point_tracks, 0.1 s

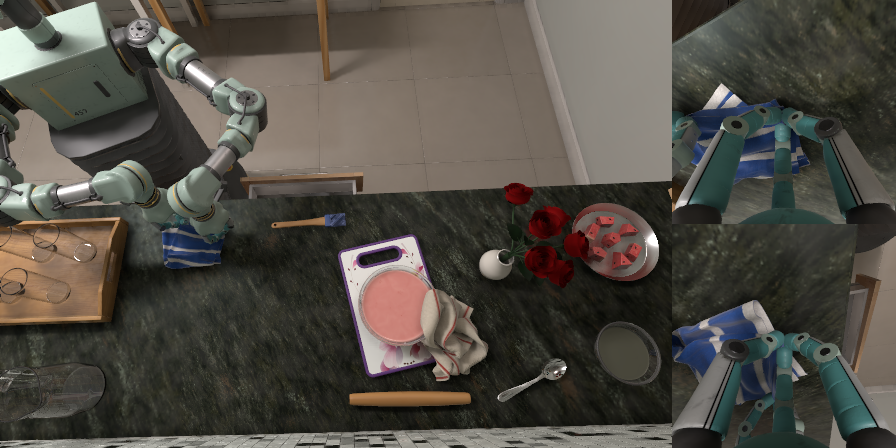R -445 -8 1061, 9 37 92, 62 -75 24, 1, tips 0 -8 147, 3 5 148, -9 6 145. L -322 20 1046, -1 34 94, 99 -15 7, 0, tips 0 5 147, 7 -6 147, -8 -6 147. Base. Camera 1899, -4 -35 -93
0: (155.2, 202.4, 0.950)
1: (175.1, 223.0, 1.058)
2: (180.5, 217.5, 1.063)
3: (0.000, -0.008, 0.147)
4: (0.003, 0.005, 0.148)
5: (-0.009, 0.006, 0.145)
10: (206.3, 214.5, 0.933)
11: (223.2, 229.7, 1.047)
12: (215.8, 230.8, 1.045)
13: (0.000, 0.005, 0.147)
14: (0.007, -0.006, 0.147)
15: (-0.008, -0.006, 0.147)
base: (0.000, 0.000, 0.000)

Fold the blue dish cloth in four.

0: (150.9, 202.0, 0.930)
1: (167.6, 227.1, 1.035)
2: (180.9, 213.4, 1.047)
3: (0.000, 0.019, 0.129)
4: (-0.027, -0.016, 0.117)
5: (0.017, -0.010, 0.124)
10: (203.8, 213.9, 0.917)
11: (227.5, 228.5, 1.032)
12: (207.8, 231.5, 1.028)
13: (0.000, -0.022, 0.128)
14: (-0.024, 0.014, 0.119)
15: (0.022, 0.013, 0.120)
